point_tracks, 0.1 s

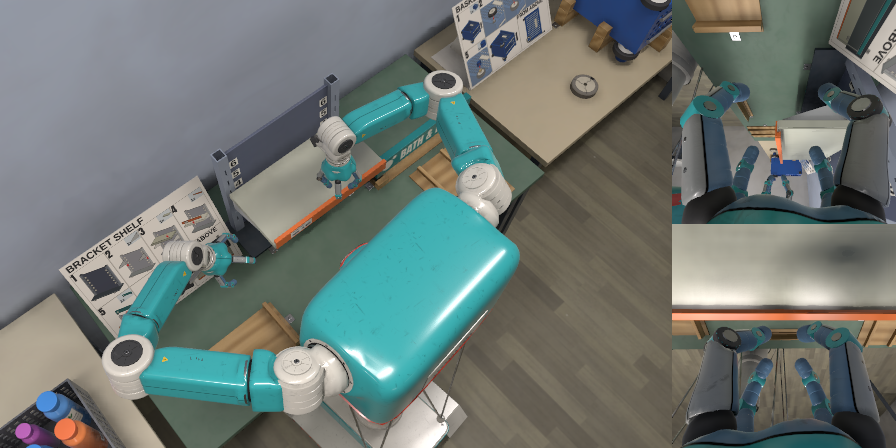R 10 -100 1700, 4 47 88, 100 4 -6, 39, tips 0 -26 123, 26 0 123, 0 26 123, -26 0 123. L -254 92 1643, 37 10 92, -93 3 37, 89, tips 0 51 123, 51 0 123, 0 -51 123, -51 0 123. Base. Camera 1788, 1 -45 -89
0: (337.2, 157.9, 1.594)
1: (327.5, 183.5, 1.702)
2: (350.3, 184.3, 1.698)
3: (0.000, -0.026, 0.123)
4: (0.026, 0.000, 0.123)
5: (0.000, 0.026, 0.123)
6: (-0.026, 0.000, 0.123)
10: (206.1, 257.3, 1.532)
11: (213.8, 260.1, 1.663)
12: (252.0, 259.9, 1.623)
13: (0.000, 0.051, 0.123)
14: (0.051, 0.000, 0.123)
15: (0.000, -0.051, 0.123)
16: (-0.051, 0.000, 0.123)
base: (0.000, 0.000, 0.000)

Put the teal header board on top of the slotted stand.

0: (342.0, 153.5, 1.601)
1: (326.6, 179.0, 1.710)
2: (359.3, 180.4, 1.705)
3: (0.000, -0.041, 0.123)
4: (0.041, 0.000, 0.123)
5: (0.000, 0.041, 0.123)
6: (-0.041, 0.000, 0.123)
10: (206.1, 257.3, 1.532)
11: (213.8, 260.1, 1.663)
12: (251.9, 259.9, 1.623)
13: (0.000, 0.052, 0.123)
15: (0.000, -0.051, 0.124)
